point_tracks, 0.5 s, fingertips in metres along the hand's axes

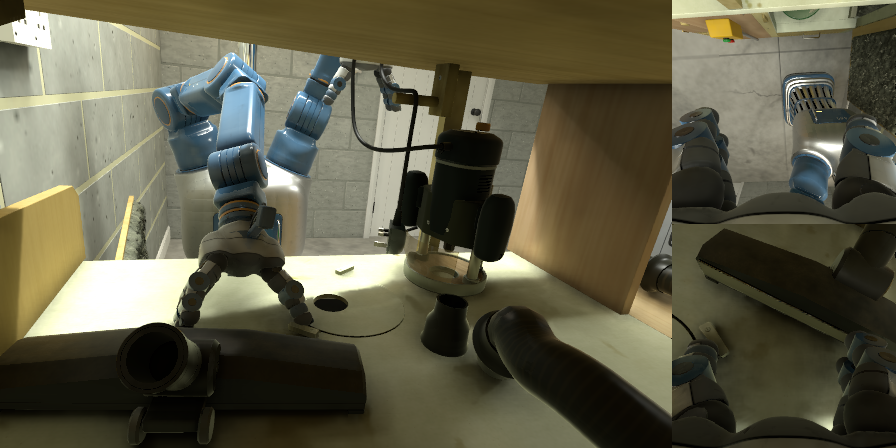R -108 106 467, 16 85 -50, -86 -12 -49, 115, tips 0 -74 113, 15 67 117, -15 67 117. L 55 -261 814, -9 95 31, -96 0 -28, 115, tips 0 72 116, 15 -71 117, -15 -71 117. Camera 306, 9 -95 -31
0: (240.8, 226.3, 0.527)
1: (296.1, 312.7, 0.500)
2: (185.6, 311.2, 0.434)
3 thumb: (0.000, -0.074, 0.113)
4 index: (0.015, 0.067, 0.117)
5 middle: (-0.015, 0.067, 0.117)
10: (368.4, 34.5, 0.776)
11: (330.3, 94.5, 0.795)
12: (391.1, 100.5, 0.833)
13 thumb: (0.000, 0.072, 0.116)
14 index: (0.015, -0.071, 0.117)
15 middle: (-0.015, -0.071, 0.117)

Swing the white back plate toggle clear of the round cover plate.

0: (256.0, 215.8, 0.532)
1: (296.9, 306.0, 0.502)
2: (203.0, 295.5, 0.445)
3 thumb: (0.000, -0.068, 0.116)
4 index: (0.015, 0.053, 0.118)
5 middle: (-0.015, 0.053, 0.118)
10: (368.3, 34.7, 0.774)
11: (330.2, 95.0, 0.792)
12: (391.1, 100.9, 0.830)
